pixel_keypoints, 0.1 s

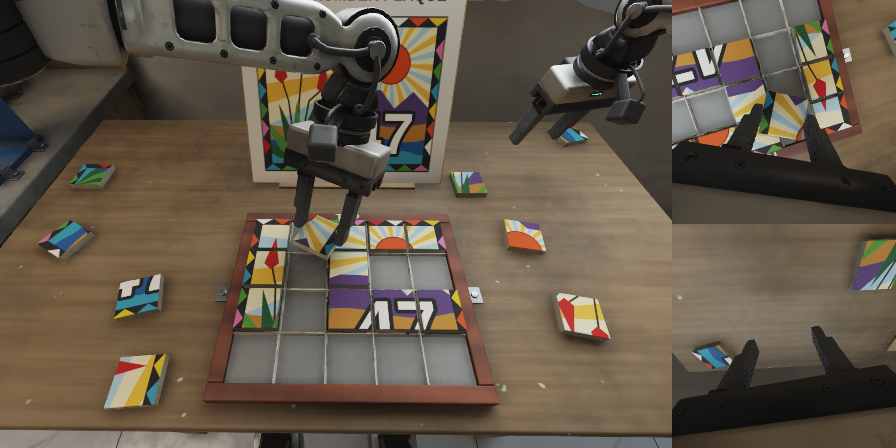R 348 -157 523, -5 41 91, -98 16 -13, 66. L -19 3 398, -20 84 51, -88 -39 29, 51. Base. Head -1 53. Camera 387, 0 -61 -80

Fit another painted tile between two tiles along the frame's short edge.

R777264536737346531695356531 L544378483500504473548526489 B500500500
